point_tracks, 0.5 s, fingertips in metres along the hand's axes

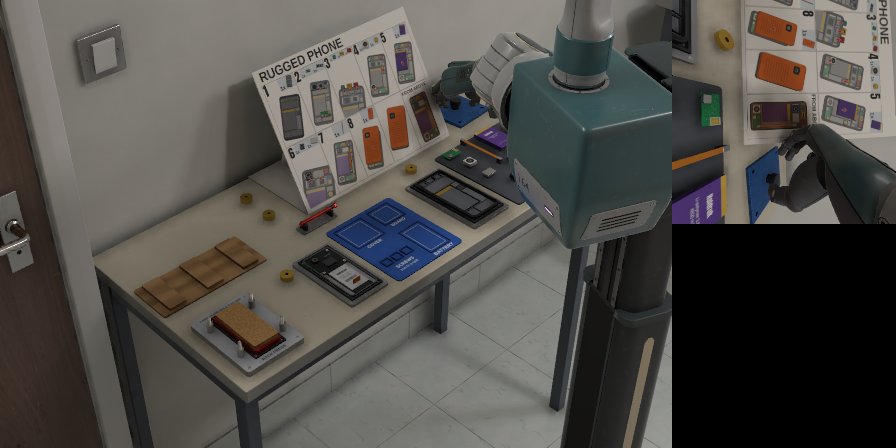R 271 -269 2240, 15 27 95, -98 -8 17, 42, tips 15 19 125, 23 75 125, 6 75 125, -10 40 67, -21 39 59. Base. Camera 1205, -2 -80 -60
0: (456.4, 78.5, 2.126)
1: (472.3, 101.5, 2.235)
2: (444.3, 99.8, 2.246)
3 thumb: (0.015, 0.019, 0.125)
4 index: (0.023, 0.075, 0.125)
5 middle: (0.006, 0.075, 0.125)
6 ring: (-0.010, 0.040, 0.067)
7 little: (-0.021, 0.039, 0.059)
base: (0.000, 0.000, 0.000)

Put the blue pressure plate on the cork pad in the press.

0: (449.2, 68.2, 2.165)
1: (467.5, 91.8, 2.271)
2: (440.1, 89.4, 2.285)
3 thumb: (0.015, 0.018, 0.125)
4 index: (0.023, 0.075, 0.126)
7 little: (-0.021, 0.039, 0.060)
